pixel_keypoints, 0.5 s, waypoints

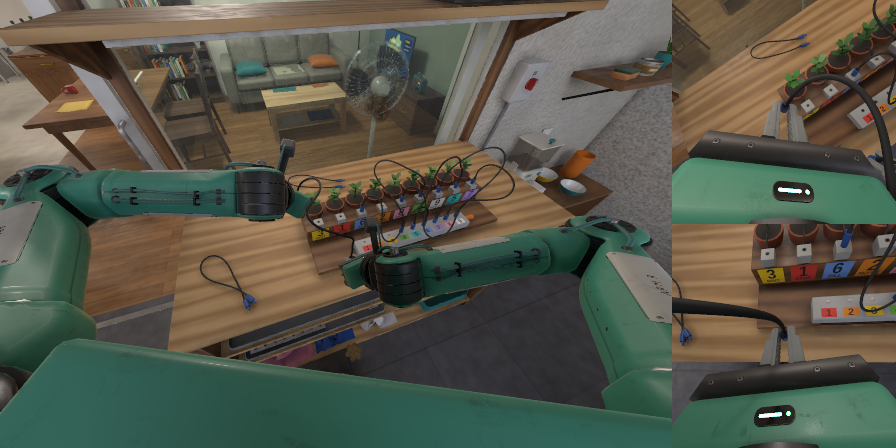R 39 91 566, -31 1 95, 89 -34 29, 11. L -105 -65 557, 6 -9 99, 89 45 -1, 11. Base. Head 6 49. Camera 604, 0 -65 -76

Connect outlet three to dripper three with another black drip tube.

R587540565556531560562528551 L473482643483483614476482615 B500500500 E500500
